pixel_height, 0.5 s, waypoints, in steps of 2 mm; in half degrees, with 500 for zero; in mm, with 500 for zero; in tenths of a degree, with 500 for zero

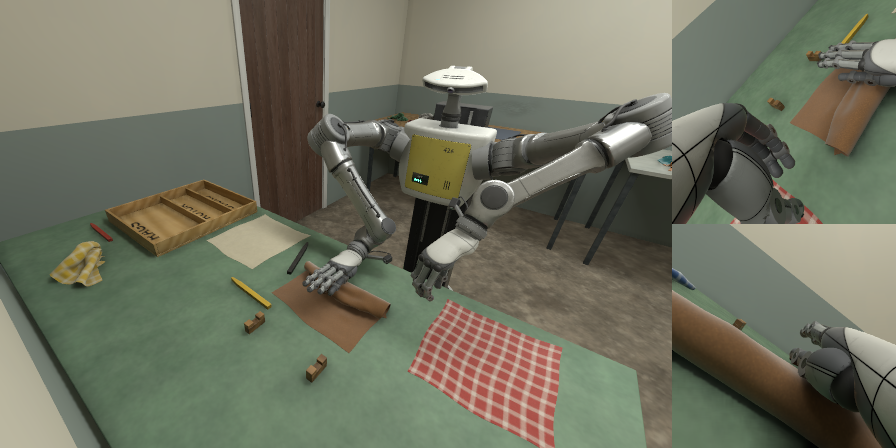R 8 594 622, -36 79 -49, -47 -61 -63, 41, tips 30 103 103, 28 154 105, 5 166 110, -19 156 106. L 233 465 537, 0 100 0, 88 0 47, 32, tips 15 -27 134, 25 -75 135, 6 -75 136, -11 -75 132. Base. Camera 1410, 1 50 87, 100 -3 0

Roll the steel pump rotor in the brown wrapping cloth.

R328302406500500500501t499498502i500500501 L429285472500500500499t500501500i500500500m500500500r500500500 B500500500
